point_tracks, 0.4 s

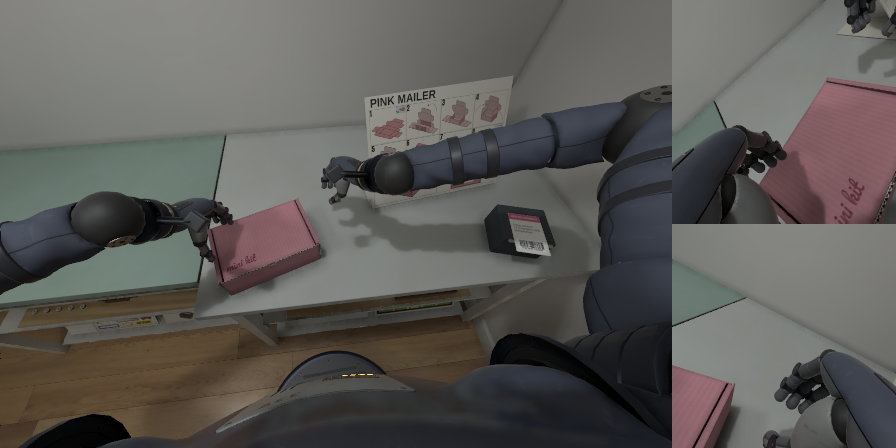R -15 -79 622, -38 49 78, -29 -87 40, 30, tips 15 24 124, 21 69 125, 4 69 125, -12 70 122, -28 72 109. L -253 29 549, 10 60 79, -10 80 -60, 80, tips 15 1 124, 21 -94 125, 4 -94 126, -13 -95 122, -27 -93 108. Base. Head -9 56. Camera 1412, 0 -55 -83
0: (349.5, 156.5, 0.528)
1: (331.7, 199.3, 0.612)
2: (325.9, 182.5, 0.632)
3: (0.015, 0.024, 0.124)
4: (0.021, 0.069, 0.125)
5: (0.004, 0.069, 0.125)
6: (-0.012, 0.070, 0.122)
7: (-0.028, 0.072, 0.109)
10: (187.3, 198.6, 0.454)
11: (209.0, 256.5, 0.519)
12: (226.4, 218.3, 0.579)
13: (0.015, 0.001, 0.124)
14: (0.021, -0.094, 0.125)
15: (0.004, -0.094, 0.126)
16: (-0.013, -0.095, 0.122)
17: (-0.027, -0.093, 0.108)
base: (0.000, 0.000, 0.000)
head: (-0.165, 0.984)

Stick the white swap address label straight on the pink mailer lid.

0: (396.8, 177.9, 0.508)
1: (371.2, 213.2, 0.603)
2: (365.2, 194.4, 0.618)
4: (0.021, 0.070, 0.126)
10: (169.0, 199.4, 0.447)
11: (182.9, 256.8, 0.515)
12: (210.8, 219.6, 0.572)
13: (0.015, 0.000, 0.124)
17: (-0.028, -0.095, 0.107)
head: (-0.163, 0.983)
